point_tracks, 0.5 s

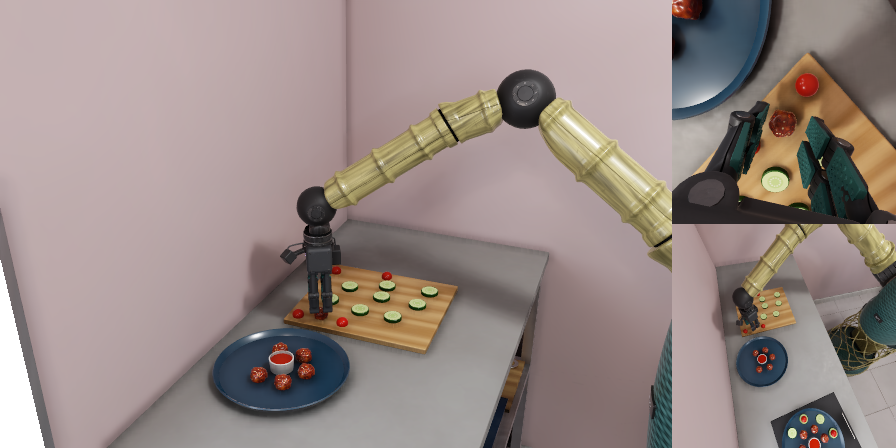R -36 172 1572, 2 91 41, -8 -41 91, 44. Base. Camera 1659, -1 -91 -41
0: (317.4, 251.4, 1.523)
1: (320.0, 305.5, 1.543)
2: (318.3, 291.2, 1.601)
base: (0.000, 0.000, 0.000)

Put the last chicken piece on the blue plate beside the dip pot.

0: (317.6, 261.0, 1.532)
1: (320.2, 314.7, 1.552)
2: (318.5, 300.2, 1.610)
